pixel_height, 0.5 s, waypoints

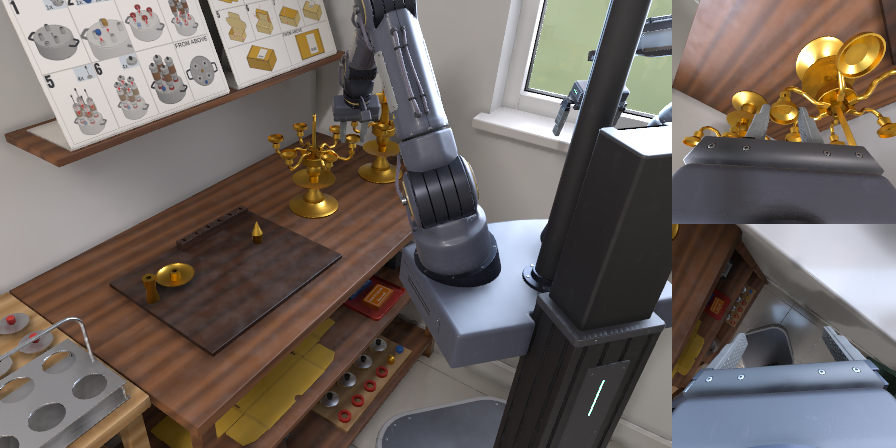R 593 495 1199, -2 97 26, 100 0 8, 110. L 60 580 1318, -3 94 33, -99 0 -10, 40. Base. Camera 799, 2 54 84, 100 -3 0

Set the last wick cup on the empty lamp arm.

R581129304 L351141204500500499461 B500500500
